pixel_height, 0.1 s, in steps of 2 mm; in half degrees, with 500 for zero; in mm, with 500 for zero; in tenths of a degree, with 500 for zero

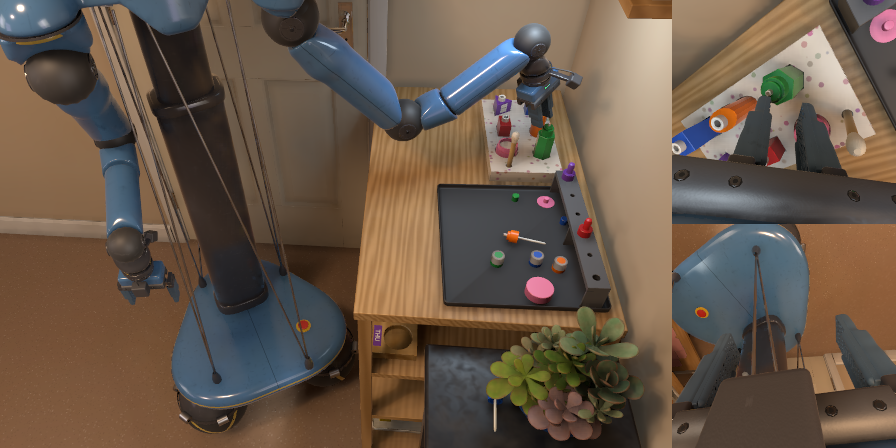R -490 1094 823, -4 99 13, -100 -3 -6, 94. L 460 841 1139, 31 95 8, -71 29 -64, 26. Base. Camera 1821, -3 72 69, 100 5 0

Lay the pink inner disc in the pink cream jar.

R153295363 L537126489468471489498 B500500500
